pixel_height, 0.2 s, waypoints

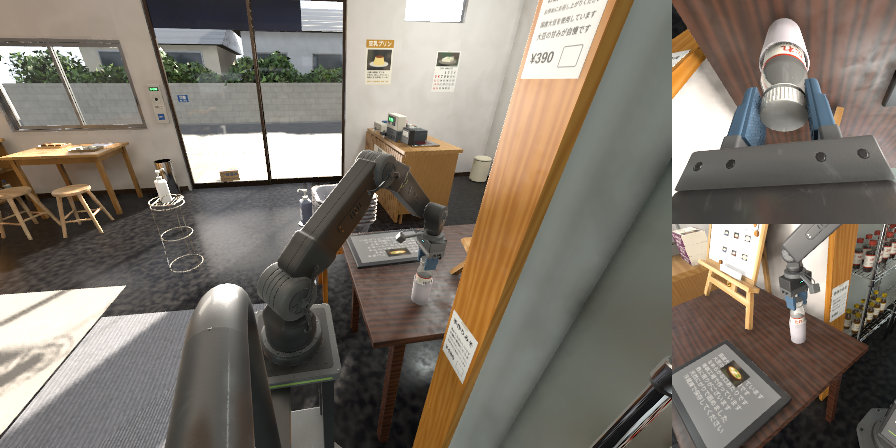R 308 545 736, 0 100 0, -15 0 99, 41. Camera 714, 0 48 88, 100 0 0

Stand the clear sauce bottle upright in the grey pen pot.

R424267143500500500491
